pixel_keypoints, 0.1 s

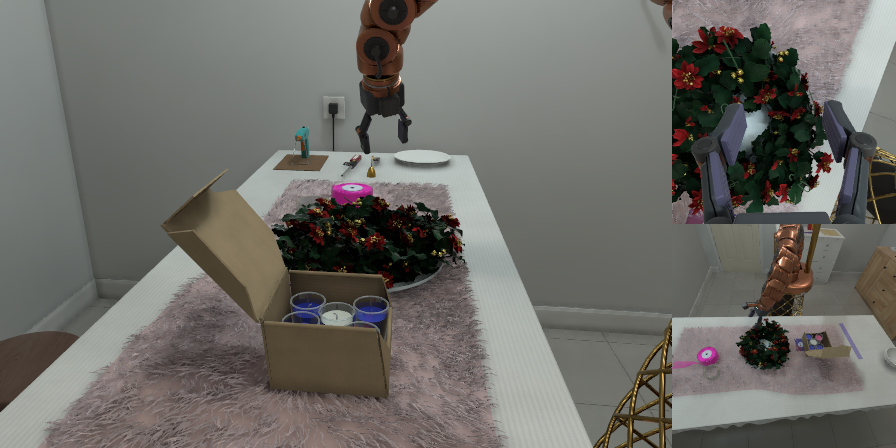R 95 -163 1047, 10 67 73, 95 -29 13, 66. Camera 451, 0 -94 -35

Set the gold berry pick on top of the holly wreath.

done
